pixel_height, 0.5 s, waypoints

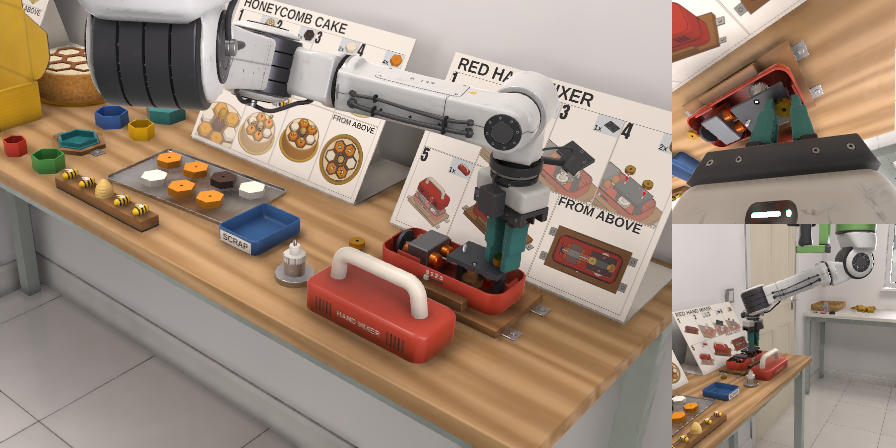R 253 635 1085, 0 100 0, 52 0 -85, 22. Base. Camera 722, 2 48 88, 100 -3 0

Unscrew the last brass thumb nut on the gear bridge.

R502256087500374500478 B500500500
